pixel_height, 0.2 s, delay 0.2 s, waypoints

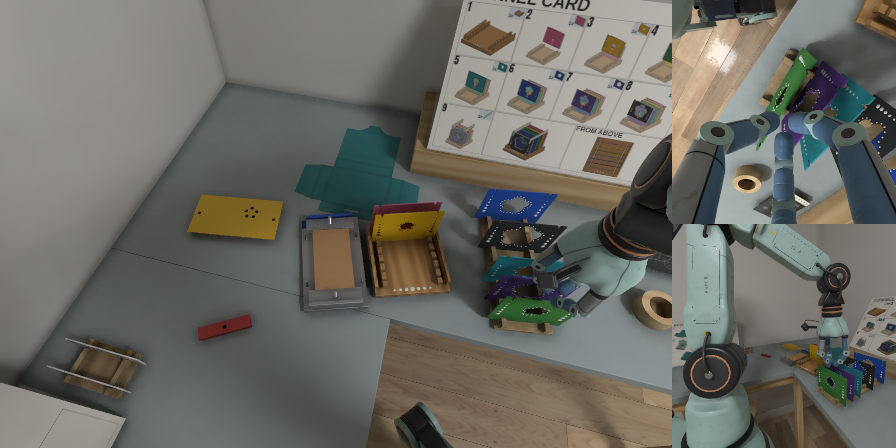R 326 504 219, 0 100 1, 11 -1 99, 10, tips 0 -13 147, 11 7 147, -11 6 146. Base. Camera 638, 0 83 56, 100 0 0

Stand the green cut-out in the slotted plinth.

R554292128500500500508t500496499i504501500m497502500 B500500500
